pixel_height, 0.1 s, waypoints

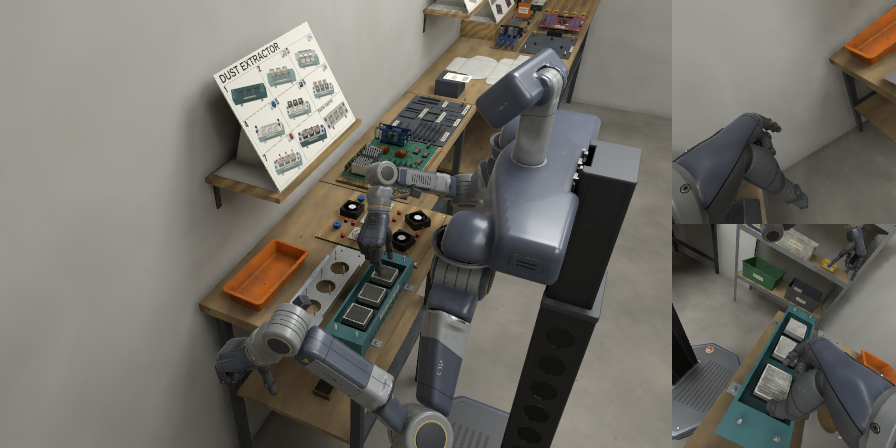R 121 989 1160, 22 97 -11, -43 0 -90, 39, tips 15 10 125, 15 84 126, 7 43 74, -10 40 66, -21 39 59. L -183 910 720, 0 100 0, 90 0 -44, 72, tips 15 12 123, 15 -105 124, 6 -43 75, -10 -40 66, -22 -39 59. Base. Camera 1064, -1 59 80, 100 1 0

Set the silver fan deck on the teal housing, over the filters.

R382259084501506501491t500509500i500491500m500500499r500500499l500500500 L246369164500500500488t500490502i500516502m500501501r500500501l500501501 B500500500
